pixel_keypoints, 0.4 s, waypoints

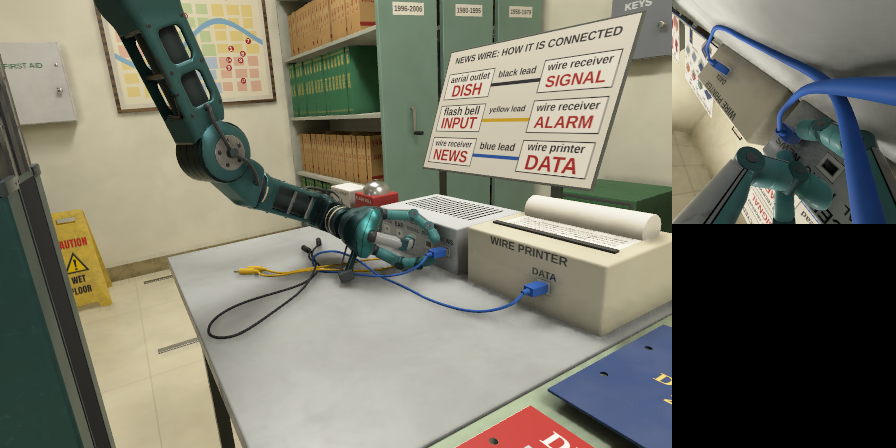R 160 43 718, 93 27 -26, 30 -11 95, 31, tips 0 29 106, 19 11 153, -18 10 151. Base. Camera 298, -8 -96 -27

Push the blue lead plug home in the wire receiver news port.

R522492477579553494587526486t500501499i502501500m499500501 B500500500
